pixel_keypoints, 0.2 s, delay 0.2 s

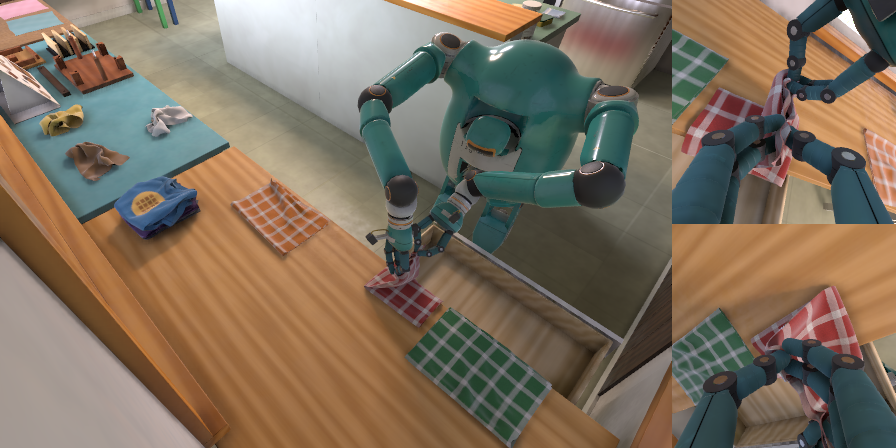R 159 119 1032, 5 82 56, -28 -53 80, 0, tips 0 -3 142, 12 6 145, -12 6 145. L 223 69 1075, -65 76 5, -76 -65 4, 0, tips 0 4 142, 12 -7 144, -12 -7 145. Base. Camera 1761, 0 -67 -74

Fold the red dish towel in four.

R571524492570584491568577492t500519488i500481490m500482490 L617498493585547495591554499t500480487i500518491m500519489 B500500500
